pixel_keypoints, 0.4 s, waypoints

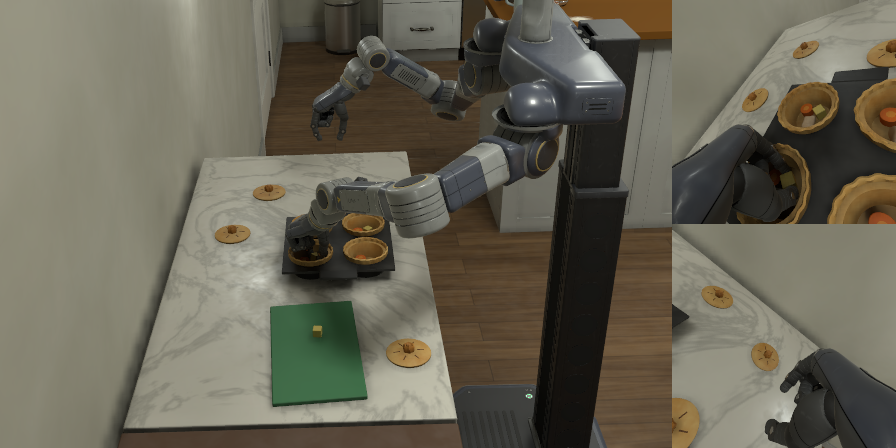R -17 -224 2155, 3 87 50, -100 3 2, 21, tips 15 21 125, 16 72 125, 6 43 74, -10 40 66, -21 39 60. L -46 68 1885, 12 81 58, 74 31 -60, 5, tips 15 -33 124, 16 -61 126, 6 -45 64, -10 -42 58, -22 -41 52. Base. Camera 1021, -3 -87 -49

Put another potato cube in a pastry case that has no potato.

R491300500499367500485367500t500500500i500500500m500500500l500500500 L470471496483542495473534497t500504500i500497500m500500500r500500500l500501500 B500500500
